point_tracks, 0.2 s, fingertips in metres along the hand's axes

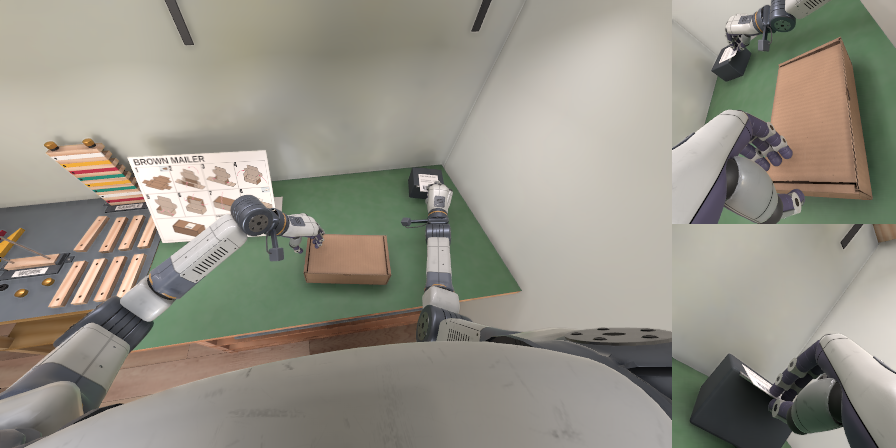R 361 -127 858, 22 -32 92, 9 -94 -34, 0, tips 15 38 125, 21 53 126, 4 53 126, -12 49 123, -28 49 110. L -82 68 663, 0 58 81, -90 36 -25, 34, tips 14 -22 124, 21 -72 125, 4 -71 125, -12 -72 122, -28 -74 109. Base. Head -9 54. Camera 705, 0 -58 -81
0: (435.3, 196.3, 0.748)
1: (428.5, 192.4, 0.862)
2: (429.8, 187.2, 0.855)
3 thumb: (0.015, 0.038, 0.125)
4 index: (0.021, 0.053, 0.126)
5 middle: (0.004, 0.053, 0.126)
6 ring: (-0.012, 0.049, 0.123)
7 little: (-0.028, 0.049, 0.110)
10: (302.5, 222.2, 0.565)
11: (298.7, 249.4, 0.656)
12: (315.8, 242.4, 0.670)
13 thumb: (0.014, -0.022, 0.124)
14 index: (0.021, -0.072, 0.125)
15 middle: (0.004, -0.071, 0.125)
16 ring: (-0.012, -0.072, 0.122)
17 little: (-0.028, -0.074, 0.109)
base: (0.000, 0.000, 0.000)
head: (-0.150, 0.950)

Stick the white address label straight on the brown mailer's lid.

0: (435.6, 196.2, 0.746)
1: (428.7, 192.4, 0.860)
2: (429.9, 187.2, 0.854)
3 thumb: (0.017, 0.054, 0.120)
4 index: (0.020, 0.044, 0.123)
5 middle: (0.004, 0.047, 0.123)
6 ring: (-0.012, 0.045, 0.121)
10: (302.6, 222.1, 0.566)
11: (298.7, 249.3, 0.657)
12: (315.9, 242.2, 0.670)
13 thumb: (0.014, -0.021, 0.124)
head: (-0.149, 0.948)
